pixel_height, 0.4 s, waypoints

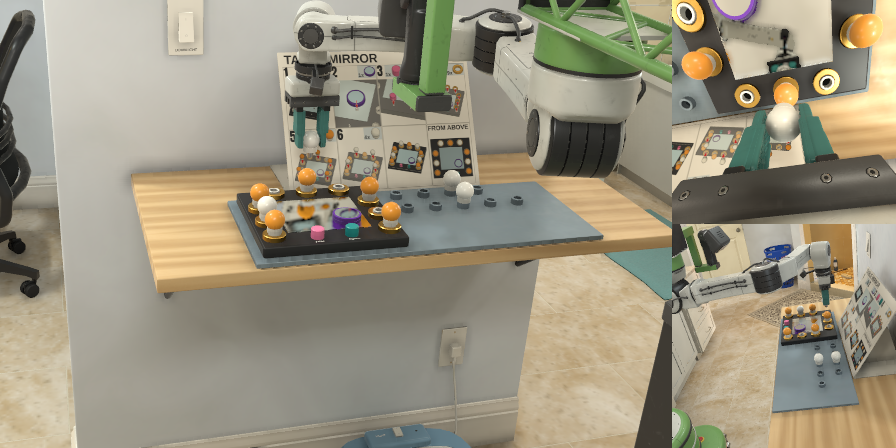R -18 586 1674, 0 100 0, -96 0 -28, 33. Base. Camera 730, 2 41 91, 100 -5 0

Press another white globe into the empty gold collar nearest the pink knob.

R275163099500500500467 B500500500
